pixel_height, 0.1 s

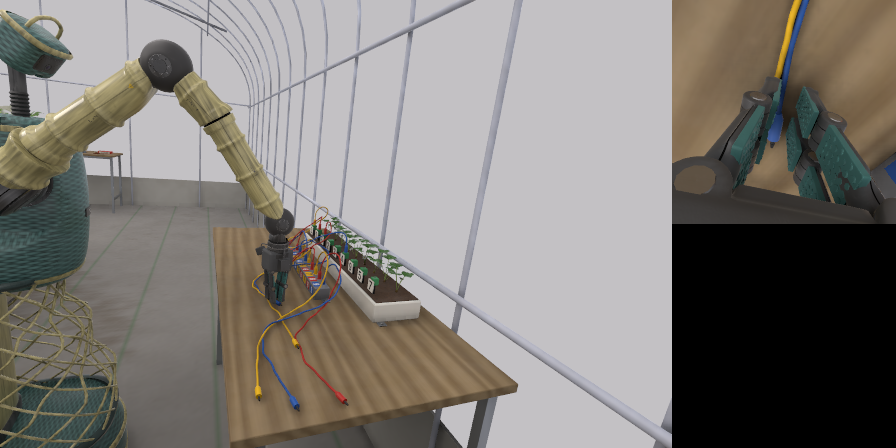R -143 474 1003, 0 100 0, 78 0 63, 17. Base. Camera 498, 2 23 97, 100 -10 0

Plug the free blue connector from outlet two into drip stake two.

R273296017500500500500 B500500500
